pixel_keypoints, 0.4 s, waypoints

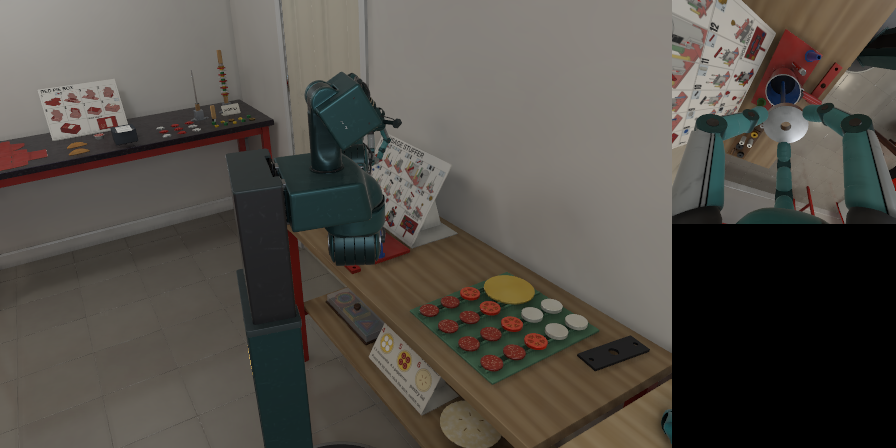R 111 -210 1676, 5 89 46, -88 26 -41, 50, tips 0 -30 152, 29 17 152, -30 17 152. Base. Camera 906, -5 -89 -46

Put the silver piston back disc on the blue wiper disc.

R531353509539405508524410511t500506499i491495498m510494497
